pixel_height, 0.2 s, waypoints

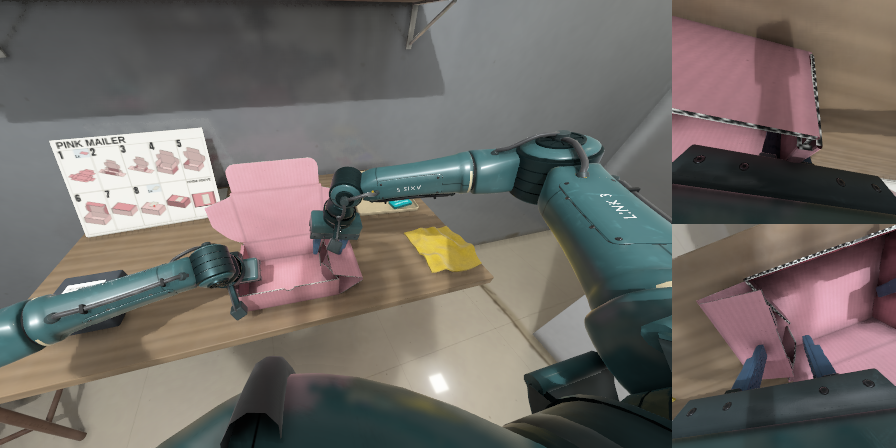R -22 427 392, -20 97 14, -97 -18 -15, 51. L -237 491 350, -10 86 49, -98 0 -20, 9. Base. Head -14 41. Camera 516, 0 66 75, 100 0 0

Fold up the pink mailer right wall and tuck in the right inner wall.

R325253069516499482487 L247279014503503500491 B500500500 E500500
